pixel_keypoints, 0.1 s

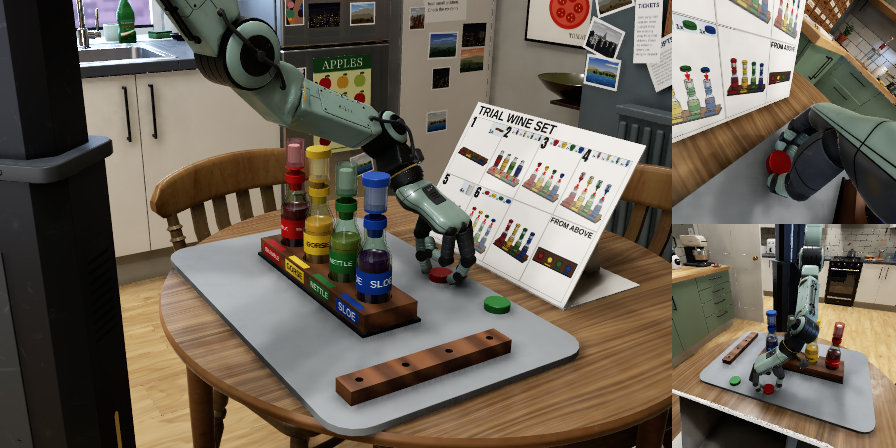R 190 80 1345, 0 94 35, 78 22 -59, 38, tips 20 25 149, 31 81 151, 8 83 150, -13 48 80. Base. Camera 576, 0 -94 -35

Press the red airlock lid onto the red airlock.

R608472500595562496613570505t504538488i497483494m500483493r500500496 B500500500
